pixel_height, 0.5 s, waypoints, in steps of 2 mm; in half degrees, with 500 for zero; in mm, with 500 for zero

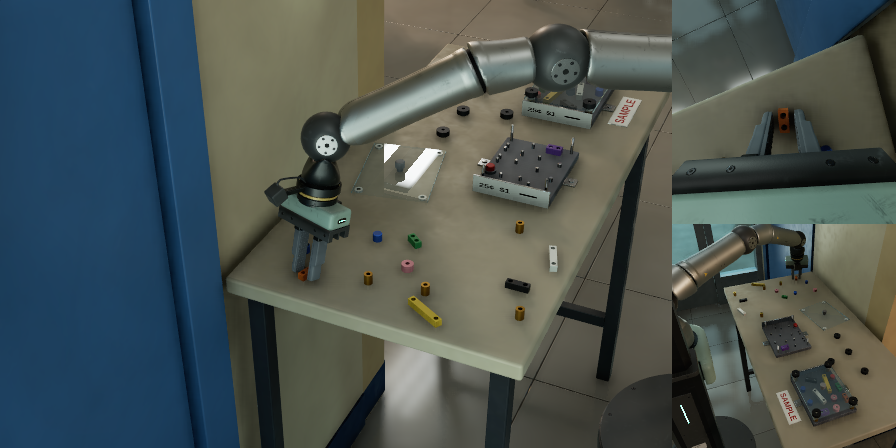R -74 1032 1380, -17 97 -18, -73 0 69, 24. Camera 1849, -1 57 82, 100 3 0

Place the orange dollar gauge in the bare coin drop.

R305267408500500500476
